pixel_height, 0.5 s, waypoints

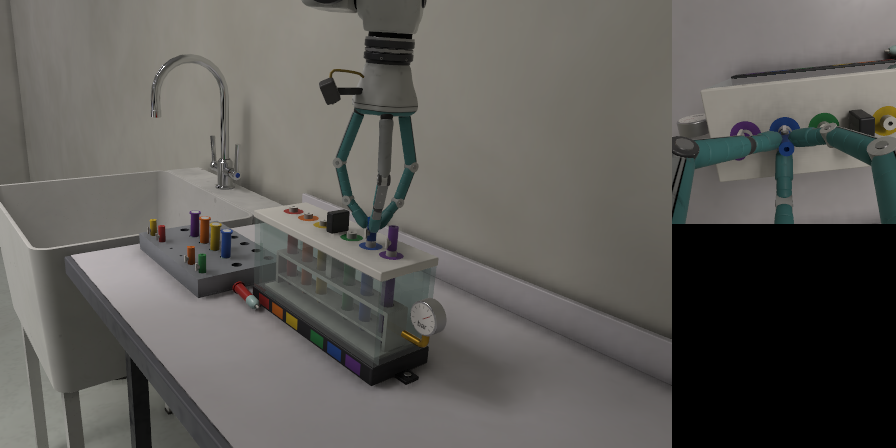R 62 220 710, -1 100 2, -4 -2 100, 7, tips 0 -8 198, 10 5 198, -8 5 198. Base. Camera 411, 2 30 95, 100 -5 0

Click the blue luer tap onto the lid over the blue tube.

R372225185500500501496t500514495i483491493m517490493 B500500500
